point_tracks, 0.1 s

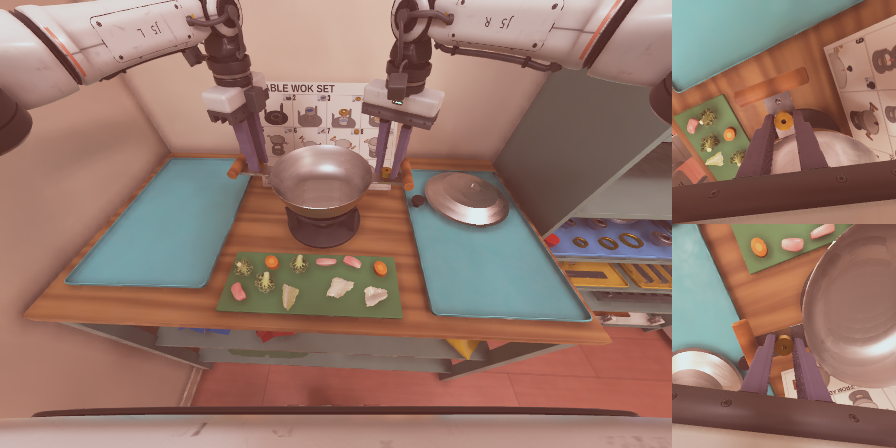R 115 -123 505, 0 64 77, -86 -39 32, 25. L -182 -146 524, -1 65 76, 30 -72 62, 25. Base. Head 0 50. Camera 494, 0 -64 -77
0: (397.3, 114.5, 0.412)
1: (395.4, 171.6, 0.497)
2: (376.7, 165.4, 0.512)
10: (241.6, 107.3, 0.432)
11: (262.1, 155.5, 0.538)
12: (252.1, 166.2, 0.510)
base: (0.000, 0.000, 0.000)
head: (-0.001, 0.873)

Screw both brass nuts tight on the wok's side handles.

0: (397.2, 114.3, 0.413)
1: (388.8, 170.9, 0.498)
2: (383.0, 166.2, 0.510)
10: (241.0, 107.2, 0.432)
11: (260.2, 159.2, 0.528)
12: (252.4, 162.6, 0.518)
